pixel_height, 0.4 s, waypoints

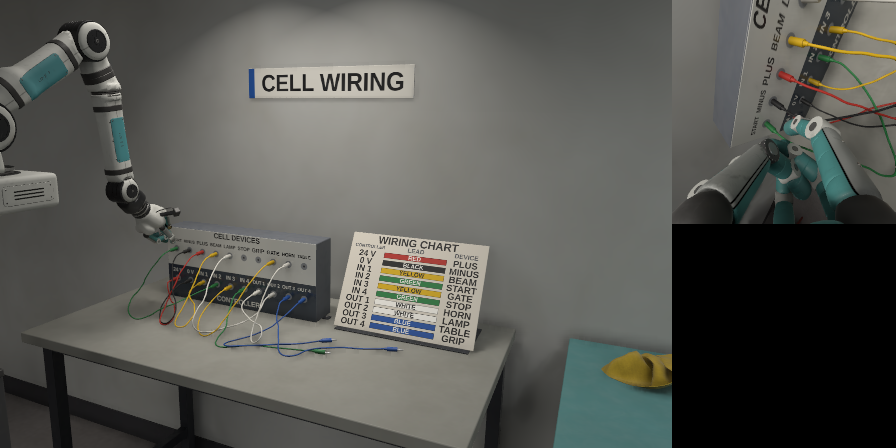R -533 408 1730, 30 71 64, -78 57 -26, 21, tips 0 28 98, 13 -5 146, -7 -11 122, -8 11 147, -26 -8 109. Base. Camera 643, 0 20 98, 100 -1 0

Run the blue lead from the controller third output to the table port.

R167237235500500500502t500499502i500500500m498498497r500499500l500500500 B500494500
